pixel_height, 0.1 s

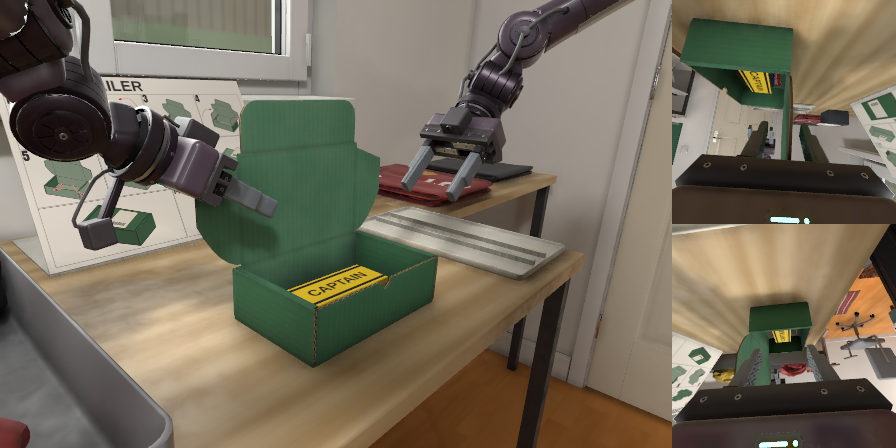R 140 138 643, -52 66 -54, 72 0 -70, 64. L -92 135 508, 60 50 62, -72 1 70, 45. Base. Camera 276, 1 30 95, 100 -4 0

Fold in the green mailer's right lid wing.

R407177139491500510481 L249200141500500500460 B500500500
